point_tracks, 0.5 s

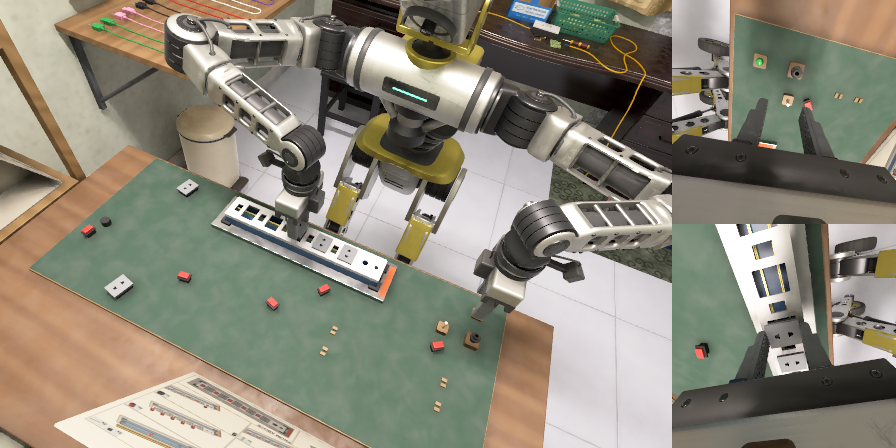R -78 3 819, -11 62 78, 41 -69 60, 39. L 257 135 693, -11 62 78, -41 68 -60, 40. Base. Camera 728, 11 -62 -78
0: (299.6, 184.1, 0.726)
1: (290.7, 234.2, 0.802)
2: (303.8, 214.6, 0.837)
10: (512.7, 263.1, 0.599)
11: (478.1, 314.1, 0.675)
12: (484.4, 286.8, 0.711)
base: (0.000, 0.000, 0.000)

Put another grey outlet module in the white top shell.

0: (299.1, 187.5, 0.732)
1: (291.6, 235.3, 0.811)
2: (302.5, 219.1, 0.840)
10: (512.6, 263.1, 0.599)
11: (478.1, 314.1, 0.675)
12: (484.4, 286.8, 0.711)
